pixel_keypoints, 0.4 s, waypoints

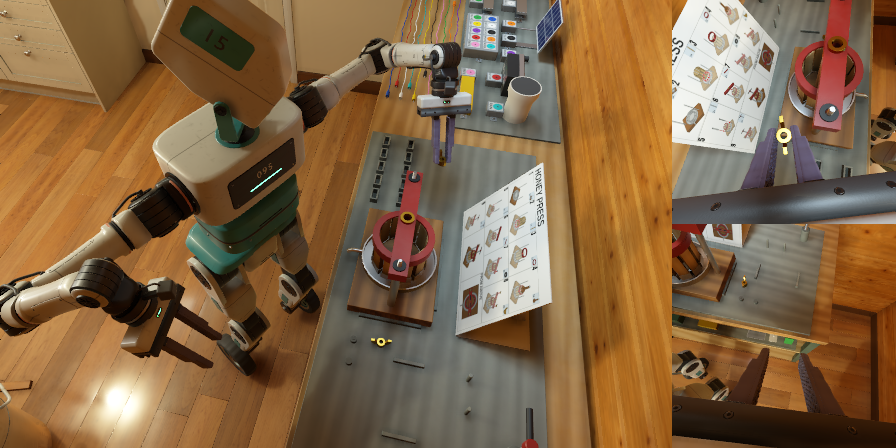R -243 240 882, 49 57 66, -16 80 -58, 44. L 285 -177 1236, 6 91 41, -99 9 -5, 21. Base. Camera 1178, 0 -59 -81

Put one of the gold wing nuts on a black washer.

R328644500378661500368709500 L584334466579404467587403467 B500500500
